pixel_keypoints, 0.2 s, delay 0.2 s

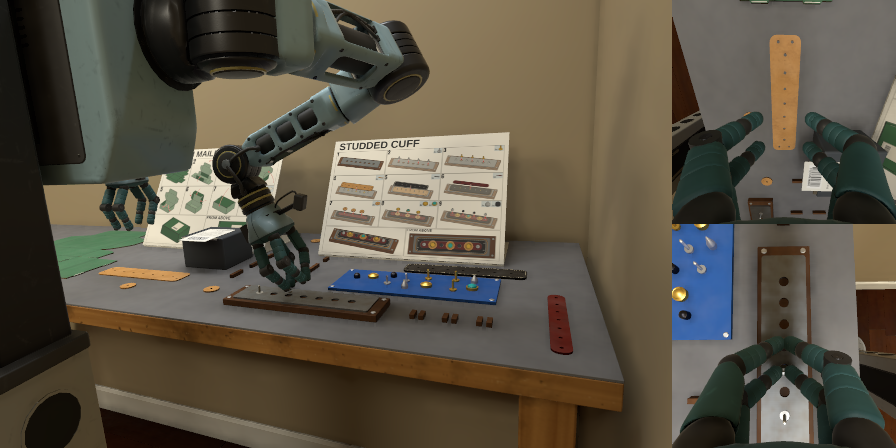R -72 94 783, 44 90 1, -40 21 -89, 0, tips 19 -6 131, 19 7 131, -19 8 131, -19 -9 131. L -451 -6 1006, 7 98 20, 40 -21 89, 43, tips 19 29 131, 19 -29 131, -19 -29 131, -19 30 131. Base. Camera 293, -6 -98 -20

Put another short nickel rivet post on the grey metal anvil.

R426490500t500502499i500497498m500496498r500504499 L290414500310490503286500497t500500500i500499500m500499500r500501500
